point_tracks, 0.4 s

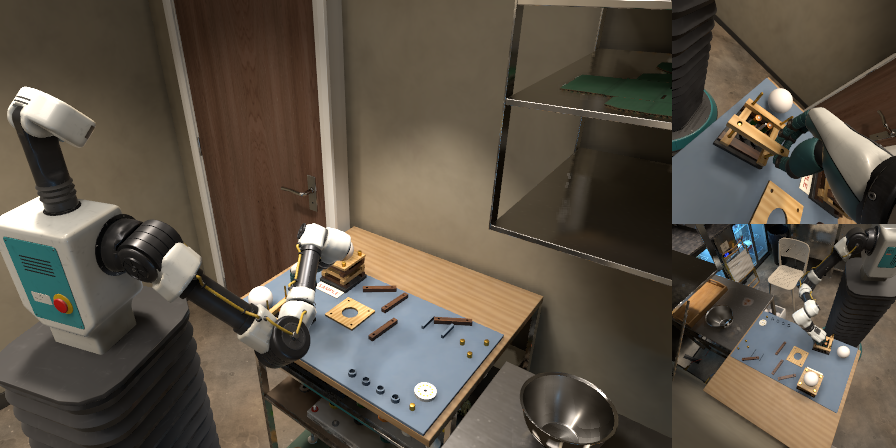R -87 200 1441, 5 86 51, -82 -25 51, 12, tips 14 33 125, 24 59 125, 7 59 126, -10 43 56, -22 42 51. Base. Camera 983, -5 -87 -48
0: (301.1, 258.3, 1.380)
1: (309.1, 294.4, 1.433)
2: (300.3, 290.8, 1.449)
3: (0.014, 0.033, 0.125)
4: (0.024, 0.059, 0.125)
5: (0.007, 0.059, 0.126)
6: (-0.010, 0.043, 0.056)
7: (-0.022, 0.042, 0.051)
base: (0.000, 0.000, 0.000)

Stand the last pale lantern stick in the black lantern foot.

0: (301.1, 261.7, 1.385)
1: (307.5, 296.9, 1.442)
2: (302.0, 294.6, 1.452)
3: (0.015, 0.042, 0.122)
4: (0.023, 0.056, 0.124)
5: (0.006, 0.054, 0.123)
6: (-0.011, 0.042, 0.056)
7: (-0.021, 0.042, 0.051)
